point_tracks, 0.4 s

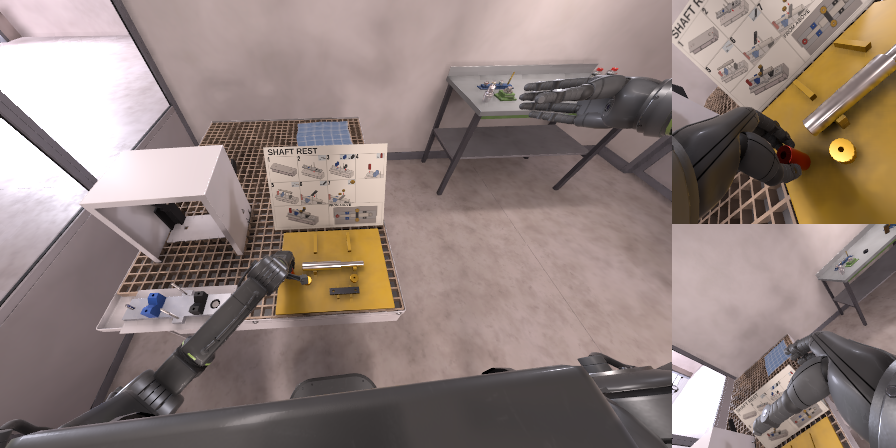R 302 -196 337, -89 -18 41, 44 -54 72, 81, tips 13 -10 103, 18 89 104, 3 90 105, -11 90 102, -24 88 86. L -146 147 706, 0 61 79, 4 79 -61, 19, tips 13 -20 105, 20 -52 106, 5 -52 106, -8 -34 56, -18 -33 50. Base. Camera 1599, 0 -62 -79
0: (653.3, 87.8, 0.288)
1: (543.4, 97.4, 0.301)
2: (529.4, 89.4, 0.373)
3: (0.013, -0.010, 0.103)
4: (0.018, 0.089, 0.104)
5: (0.003, 0.090, 0.105)
6: (-0.011, 0.090, 0.102)
7: (-0.024, 0.088, 0.086)
10: (281.7, 250.1, 0.611)
11: (288.3, 275.5, 0.694)
12: (289.3, 264.1, 0.718)
13: (0.013, -0.020, 0.105)
14: (0.020, -0.052, 0.106)
15: (0.005, -0.052, 0.106)
16: (-0.008, -0.034, 0.056)
17: (-0.018, -0.033, 0.050)
base: (0.000, 0.000, 0.000)

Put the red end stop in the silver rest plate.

0: (653.5, 87.7, 0.288)
1: (543.4, 97.4, 0.301)
2: (529.5, 89.3, 0.373)
10: (281.0, 248.1, 0.604)
11: (288.0, 271.4, 0.692)
12: (288.6, 265.1, 0.705)
13: (0.014, -0.042, 0.098)
14: (0.018, -0.042, 0.102)
15: (0.005, -0.044, 0.101)
16: (-0.008, -0.034, 0.054)
17: (-0.018, -0.033, 0.048)
